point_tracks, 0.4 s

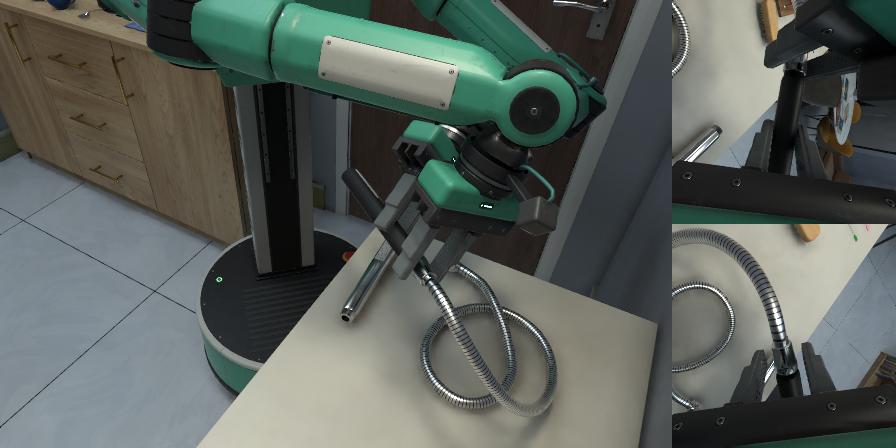R 94 48 578, -42 76 49, -85 -13 -52, 38. L 69 4 633, -57 81 -15, -55 -51 -66, 23. Camera 605, 1 -75 -66
0: (480.2, 179.6, 0.518)
1: (439.7, 269.0, 0.593)
2: (399.5, 264.6, 0.563)
10: (445.0, 148.6, 0.651)
11: (382.8, 217.2, 0.618)
12: (400.1, 235.4, 0.647)

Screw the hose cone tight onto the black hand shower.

0: (420.6, 189.5, 0.495)
1: (442.5, 259.7, 0.586)
2: (395.5, 278.0, 0.575)
10: (444.6, 148.3, 0.651)
11: (387.3, 222.0, 0.626)
12: (395.3, 230.4, 0.639)
